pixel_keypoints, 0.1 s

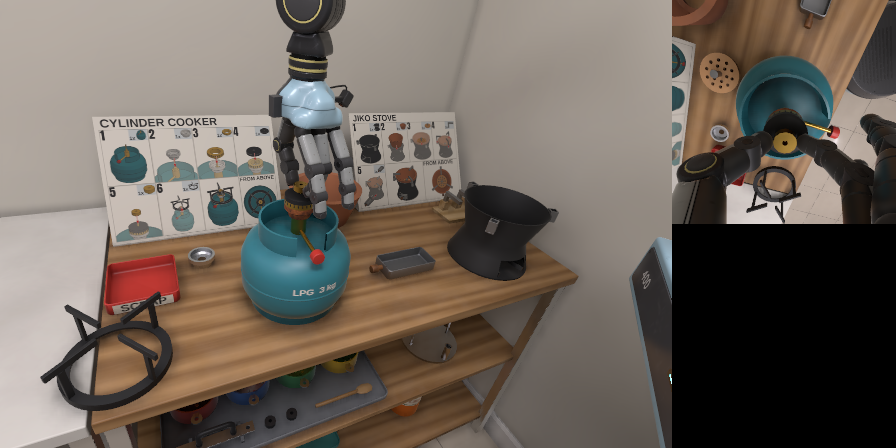R -63 -79 652, -11 85 52, 64 46 -61, 27, tips 0 -26 175, 30 95 176, 0 25 178, -30 95 176. Camera 552, 11 -85 -52

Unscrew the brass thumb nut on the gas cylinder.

R468334500461424512468444487t500495500i500520489m500505500r500517491
